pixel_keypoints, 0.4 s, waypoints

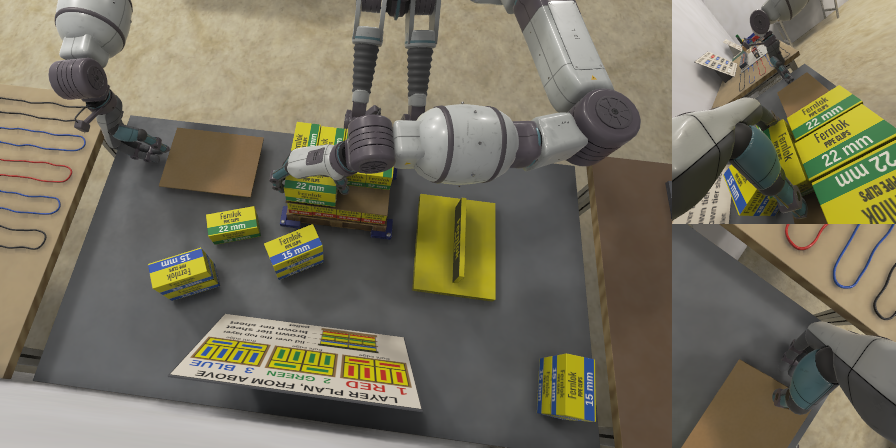R -464 -189 1130, 73 34 59, -67 20 71, 34, tips 21 31 153, 30 85 155, 6 85 155. L -55 -89 986, -2 38 92, 99 12 -2, 119, tips 21 15 151, 30 -134 152, 6 -124 155. Camera 1037, 1 -38 -93

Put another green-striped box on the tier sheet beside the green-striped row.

R274358500327384498317396502t500500500i500501500m500501500 L473400504503447504447436504t499492502i499506502m500503500
